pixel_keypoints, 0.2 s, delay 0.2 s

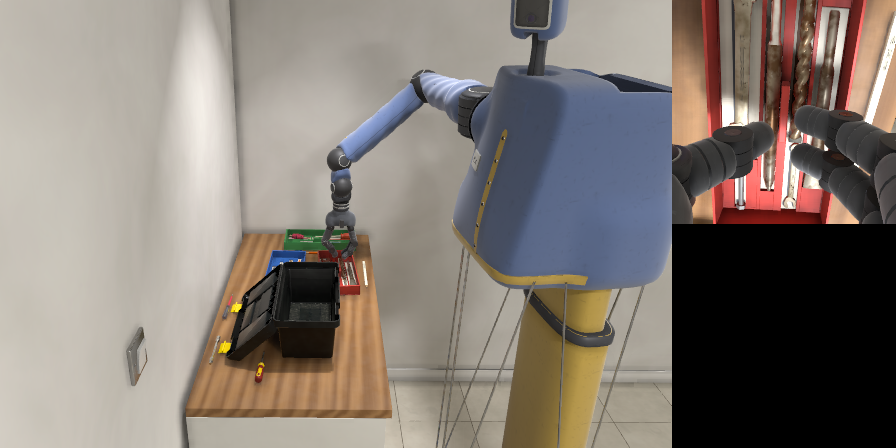R 15 108 2206, -2 92 40, 100 -2 9, 13, tips 0 -19 175, 15 17 177, -15 16 177. Base. Camera 1061, 1 -92 -39

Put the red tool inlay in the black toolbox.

R504503502498547502509546502t500496502i500504501m500504501 B500500500
